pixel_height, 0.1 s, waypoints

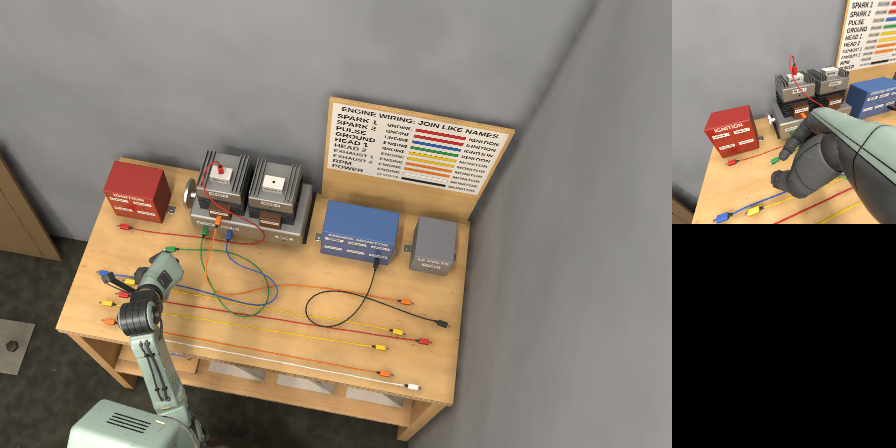R -378 1553 627, -48 78 39, 68 5 73, 9, tips 19 36 149, 21 76 150, 8 52 89, -14 48 80. Base. Camera 1746, 5 90 44, 100 -6 0

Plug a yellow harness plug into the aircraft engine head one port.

R140274147501471500499t500499499i500501500m500500499r500500499 B500500500
